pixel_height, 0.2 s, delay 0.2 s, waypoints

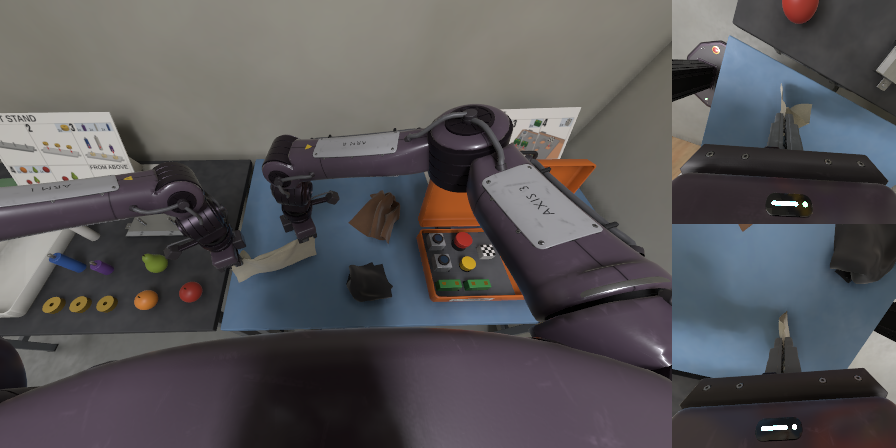R -88 599 324, 0 100 0, 40 0 -92, 2. L -259 599 251, 0 100 0, -39 0 92, 2. Base. Head -3 58. Camera 724, 0 85 52, 100 0 0

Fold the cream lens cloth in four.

R300222135500477501498 L237256135500476500498 B500500500 E501495
